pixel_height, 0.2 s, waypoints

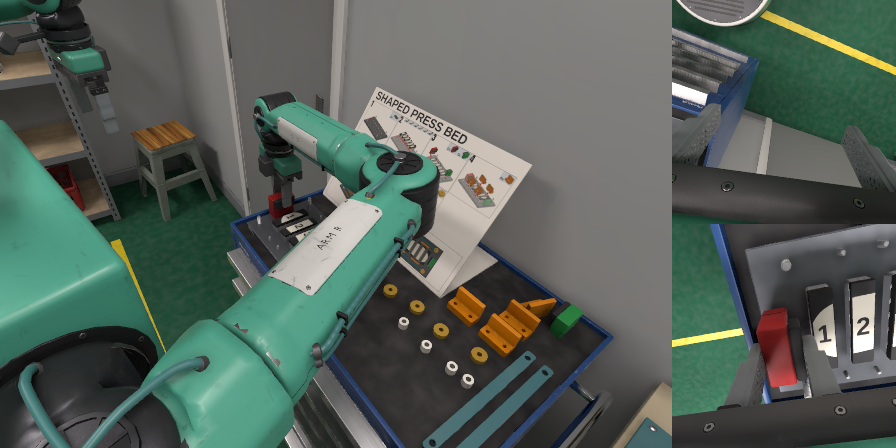R -101 527 716, 0 100 -1, 58 0 -82, 33. L -428 318 665, 0 100 0, -73 0 69, 110. Base. Camera 593, 3 64 76, 100 -5 0

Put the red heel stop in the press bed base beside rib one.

R281198061500500500490 L097115275500500500500 B500500500
